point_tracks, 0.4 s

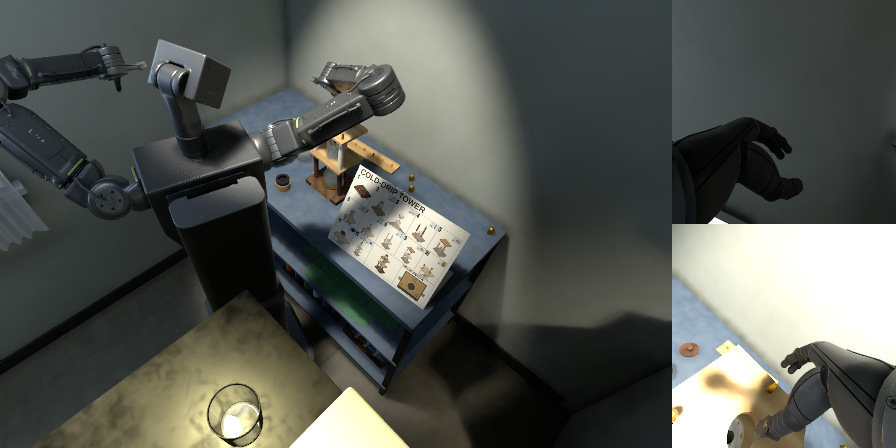R 35 -393 1388, -5 62 78, 67 -56 49, 70, tips 13 -2 104, 20 80 106, 5 80 105, -8 34 55, -18 32 49. L -658 -421 1186, -25 39 89, 56 80 -20, 33, tips 12 -17 105, 20 -62 106, 6 -62 105, -9 -34 55, -18 -33 50. Base. Camera 1952, 4 -63 -78
0: (347.5, 79.2, 1.294)
1: (336.3, 115.8, 1.366)
2: (353.3, 104.9, 1.410)
3: (0.013, -0.002, 0.104)
4: (0.020, 0.080, 0.106)
5: (0.005, 0.080, 0.105)
6: (-0.008, 0.034, 0.055)
7: (-0.018, 0.032, 0.049)
10: (103.0, 50.3, 1.080)
11: (117.9, 88.1, 1.181)
12: (110.0, 75.1, 1.191)
13: (0.012, -0.017, 0.105)
14: (0.020, -0.062, 0.106)
15: (0.006, -0.062, 0.105)
16: (-0.009, -0.034, 0.055)
17: (-0.018, -0.033, 0.050)
base: (0.000, 0.000, 0.000)

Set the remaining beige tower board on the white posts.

0: (343.3, 78.3, 1.286)
1: (335.7, 116.4, 1.356)
2: (345.8, 101.9, 1.407)
6: (-0.008, 0.034, 0.054)
10: (103.0, 50.3, 1.080)
11: (118.0, 88.0, 1.181)
12: (110.1, 75.1, 1.191)
13: (0.012, -0.016, 0.105)
16: (-0.009, -0.034, 0.054)
17: (-0.017, -0.033, 0.050)
